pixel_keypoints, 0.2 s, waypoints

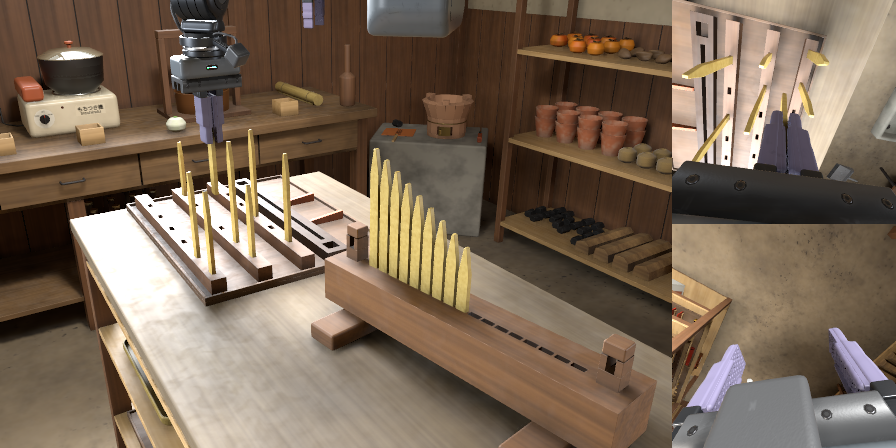R -67 -620 1948, 1 92 39, 29 -37 88, 94. L -197 -142 1001, 1 92 39, -84 21 -49, 6. Base. Camera 1376, -1 -92 -39

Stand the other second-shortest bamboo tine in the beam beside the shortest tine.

R477141500 L386255460387377462399374459 B500500500
